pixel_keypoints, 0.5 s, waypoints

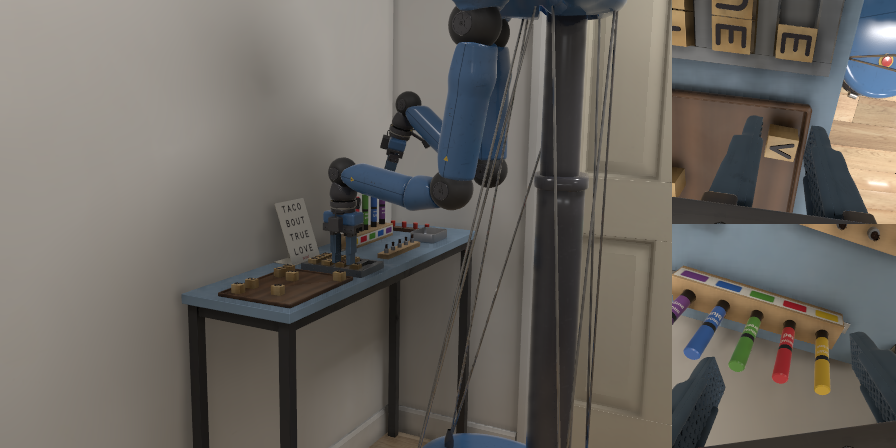R 156 -147 2443, -24 89 38, -11 36 -93, 94. L 19 89 2092, 1 98 19, 83 10 -55, 33. Base. Camera 531, 0 -98 -18

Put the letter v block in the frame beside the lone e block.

R561370500 L501488489510559489493555489 B500500500
